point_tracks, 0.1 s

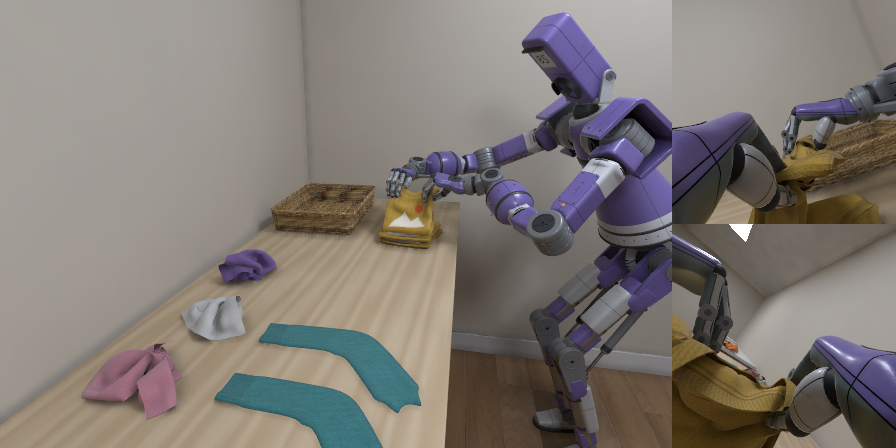R 210 -102 1555, -37 85 -37, -39 -50 -77, 4, tips 18 31 126, 21 51 126, 5 50 126, -12 47 122. L 311 -93 1516, -53 56 64, 77 63 9, 3, tips 11 -33 126, 17 -51 125, 3 -51 127, -13 -48 122. Base. Camera 1333, -3 -95 -30
0: (406.0, 166.0, 1.600)
1: (396.2, 195.6, 1.565)
2: (394.3, 191.8, 1.546)
3: (0.018, 0.031, 0.126)
4: (0.021, 0.051, 0.126)
5: (0.005, 0.050, 0.126)
6: (-0.012, 0.047, 0.122)
10: (451.1, 173.3, 1.439)
11: (429.2, 197.9, 1.517)
12: (424.1, 193.6, 1.515)
13: (0.011, -0.033, 0.126)
14: (0.017, -0.051, 0.125)
15: (0.003, -0.051, 0.127)
16: (-0.013, -0.048, 0.122)
base: (0.000, 0.000, 0.000)

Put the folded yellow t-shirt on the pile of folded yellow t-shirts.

0: (406.2, 166.7, 1.602)
1: (396.2, 195.9, 1.565)
2: (394.5, 192.7, 1.550)
3: (0.017, 0.061, 0.115)
4: (0.019, 0.036, 0.120)
5: (0.005, 0.043, 0.122)
10: (451.1, 174.1, 1.442)
11: (428.9, 198.2, 1.519)
12: (424.5, 194.5, 1.518)
13: (0.017, -0.062, 0.115)
14: (0.019, -0.036, 0.120)
15: (0.005, -0.041, 0.122)
16: (-0.013, -0.047, 0.122)
